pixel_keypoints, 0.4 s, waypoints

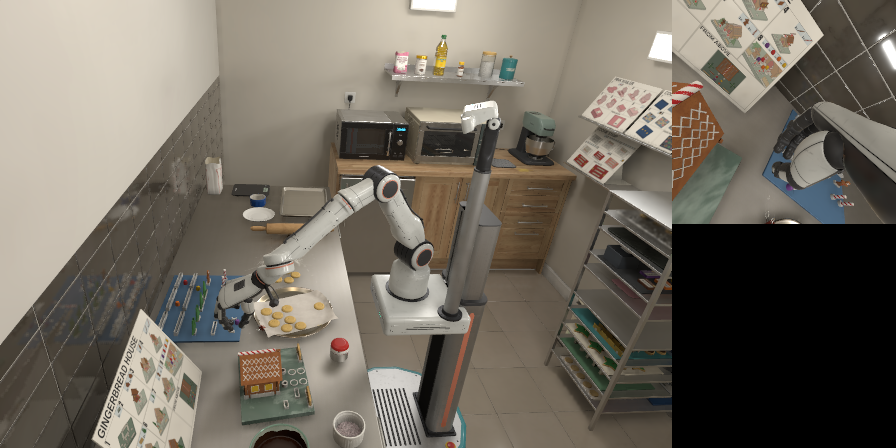R -332 331 1471, -11 78 62, -99 -1 -17, 14, tips 21 49 177, 34 84 178, 9 84 178, -14 57 94, -30 56 84. Base. Camera 1100, 6 -89 -46

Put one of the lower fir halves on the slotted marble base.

R363601515372636516358635516t500500500i500500500m500500500r500500499l500500500 B500500500
